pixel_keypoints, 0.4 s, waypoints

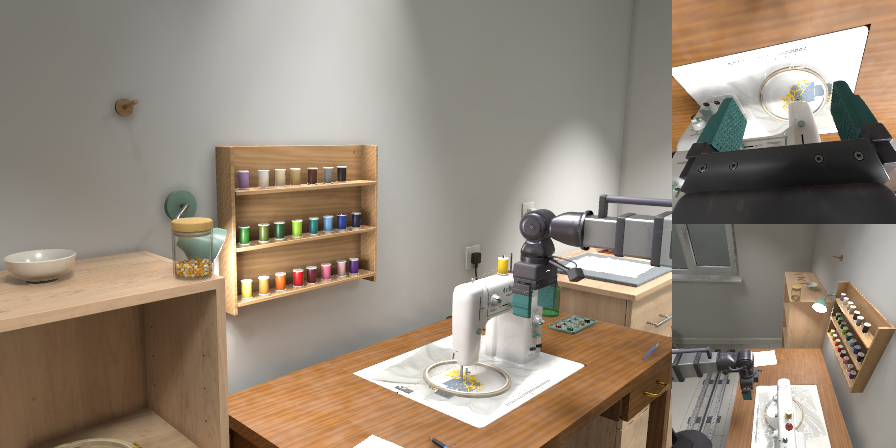R 442 184 1277, 0 99 15, -74 10 -66, 94. Base. Camera 602, 0 -99 -15

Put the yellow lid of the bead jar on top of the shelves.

R699538499
